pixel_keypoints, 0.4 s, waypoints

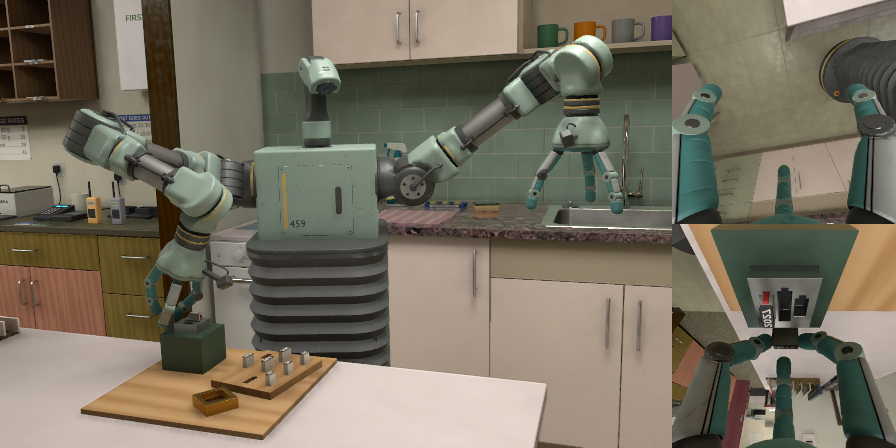R -316 166 1272, -37 88 29, -73 -8 -68, 27, tips 0 -23 147, 22 13 146, -14 8 144. L 429 -40 1210, 3 99 17, -100 2 6, 142, tips 0 82 147, 71 -41 147, -71 -41 147. Camera 463, -3 -99 -16

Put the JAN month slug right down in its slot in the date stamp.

R349530494338613492322614501t500505498i495493497m500500500 L742363500
